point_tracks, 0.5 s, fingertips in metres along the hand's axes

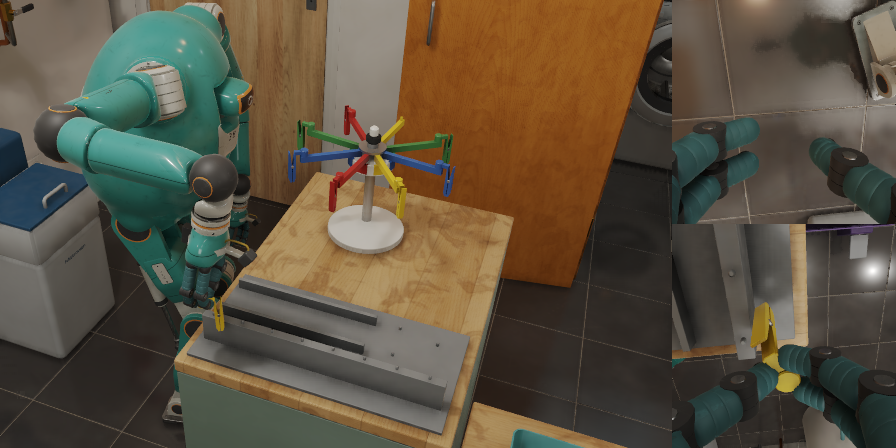R -220 123 1181, -16 82 55, -35 47 -81, 3, tips 0 -11 144, 12 4 145, -12 12 146. L -339 69 2384, -12 84 53, -43 44 -79, 30, tips 0 24 146, 12 -23 147, -12 -23 147. Base. Camera 1829, 5 -81 -58
0: (208.2, 238.8, 1.115)
1: (207.2, 292.8, 1.190)
2: (200.4, 300.3, 1.171)
3 thumb: (0.000, -0.011, 0.144)
4 index: (0.012, 0.004, 0.145)
5 middle: (-0.012, 0.012, 0.146)
10: (236.6, 213.5, 2.321)
11: (230.9, 246.9, 2.365)
12: (238.8, 240.1, 2.404)
13 thumb: (0.000, 0.024, 0.146)
14 index: (0.012, -0.023, 0.147)
15 middle: (-0.012, -0.023, 0.147)
base: (0.000, 0.000, 0.000)

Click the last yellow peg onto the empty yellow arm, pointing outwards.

0: (211.1, 166.8, 1.092)
1: (213.3, 235.6, 1.146)
2: (207.4, 239.9, 1.128)
3 thumb: (0.000, 0.016, 0.128)
4 index: (0.012, -0.016, 0.134)
5 middle: (-0.012, -0.014, 0.133)
10: (236.6, 213.5, 2.321)
11: (230.8, 246.9, 2.364)
12: (238.8, 240.1, 2.404)
